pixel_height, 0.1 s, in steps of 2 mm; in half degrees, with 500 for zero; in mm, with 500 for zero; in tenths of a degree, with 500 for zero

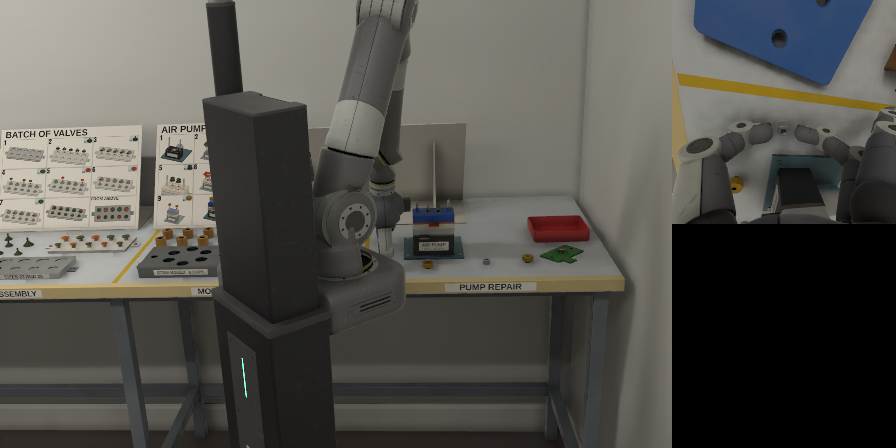R 76 714 1758, -1 99 14, -4 -14 99, 25, tips 0 -26 158, 30 122 159, 0 23 160, -30 124 158. Base. Camera 1521, -2 33 94, 100 5 0

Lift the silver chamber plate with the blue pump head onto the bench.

R383253407500500500501t500500500i500503497m500500500r500500500 B500500500
